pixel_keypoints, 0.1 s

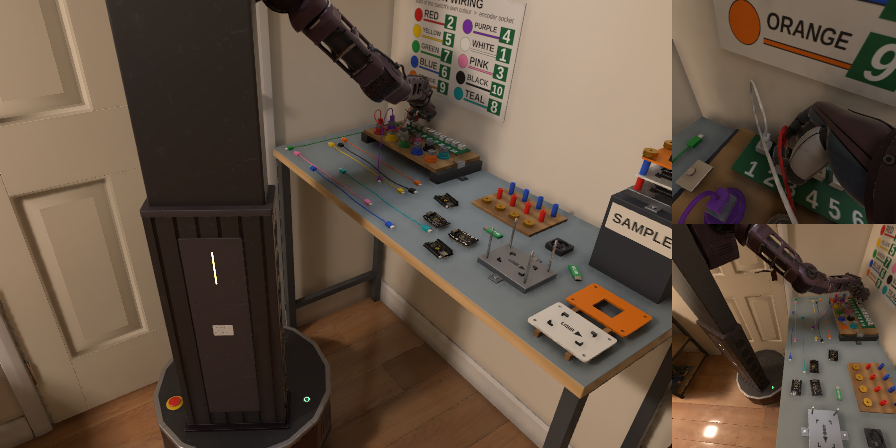R 252 -332 1622, -26 52 81, 83 -31 47, 2, tips 17 30 90, 15 50 92, 6 37 53, -9 36 47, -18 35 42. Base. Camera 1446, 1 -85 -53

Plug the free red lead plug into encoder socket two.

R593302501576344502579343499t502525482i506475481m500500500r500499500l500500500 B500500500
